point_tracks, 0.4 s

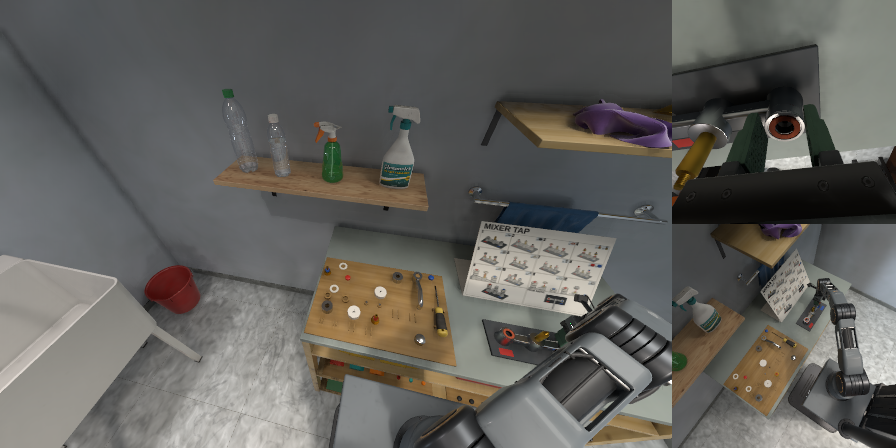R 728 365 696, 0 74 67, 98 14 -16, 40. Base. Camera 808, 0 -74 -68
0: (599.9, 323.4, 0.616)
1: (558.3, 338.2, 0.701)
2: (580.3, 342.5, 0.692)
base: (0.000, 0.000, 0.000)

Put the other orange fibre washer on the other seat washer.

0: (605.1, 319.5, 0.600)
1: (563.0, 335.3, 0.685)
2: (583.2, 339.2, 0.677)
